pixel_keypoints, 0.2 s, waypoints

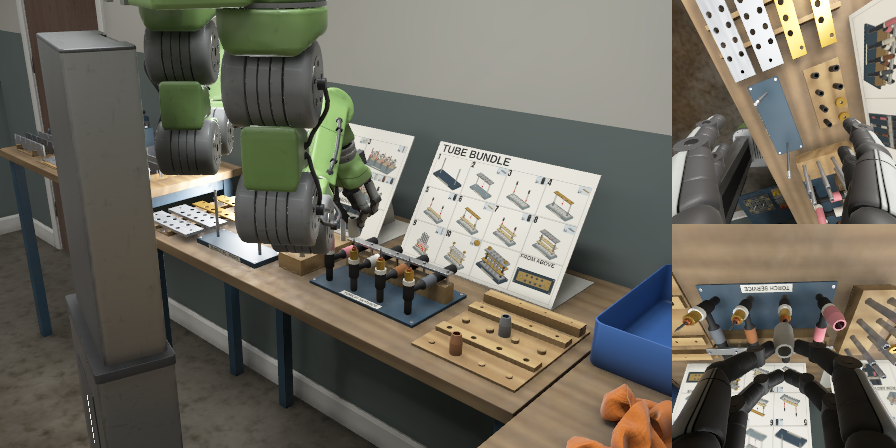R 51 -17 1448, 25 79 56, -71 -24 66, 16, tips 18 -15 146, 18 17 147, -18 6 144, -18 -7 144. L -256 -158 1717, 0 93 36, 92 -14 37, 126, tips 18 74 147, 18 -74 147, -18 -74 147, -18 74 147. Base. Camera 1529, 0 -93 -35

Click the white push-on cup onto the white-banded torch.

R508418501525489505518486498t500505498i500492497m500501501r500499501 L395335500426400499370410500 B500500500
